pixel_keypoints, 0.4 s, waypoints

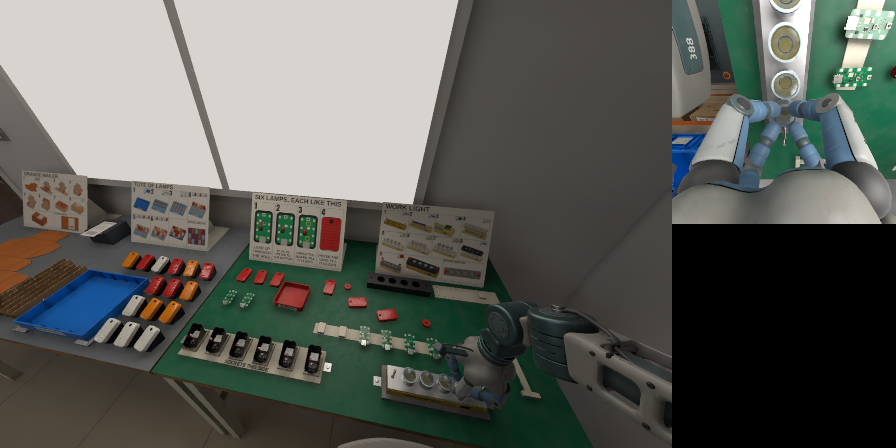R 317 388 543, 0 82 57, 82 -32 47, 23, tips 0 -20 157, 22 0 157, 0 22 157, -20 0 157. Base. Camera 712, 0 -82 -57

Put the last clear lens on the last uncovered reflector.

R648702500623747497635726503t500497500i503500500m500503500r497500500 B500500500
